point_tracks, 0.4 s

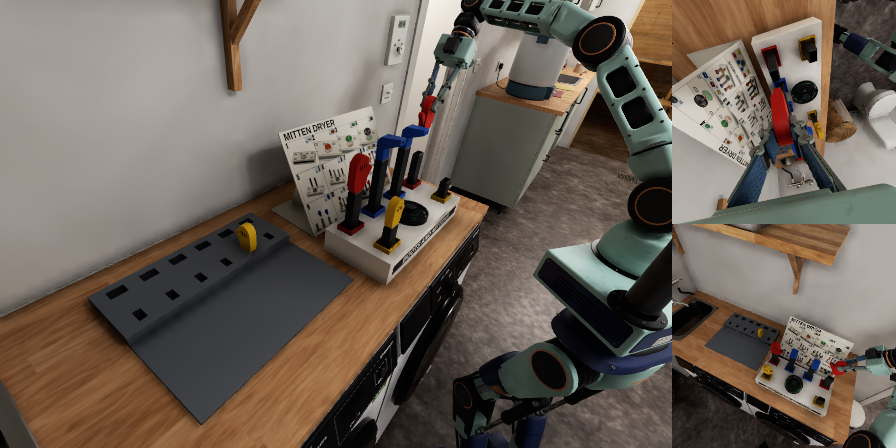R 272 -347 975, -41 90 14, 77 42 -47, 21. Base. Camera 604, 9 -81 -58
0: (448.8, 61.5, 0.958)
1: (423.4, 100.2, 0.984)
2: (436.2, 103.8, 0.965)
base: (0.000, 0.000, 0.000)

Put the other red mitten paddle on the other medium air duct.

0: (445.4, 76.5, 0.982)
1: (423.8, 114.9, 1.004)
2: (429.9, 116.8, 0.995)
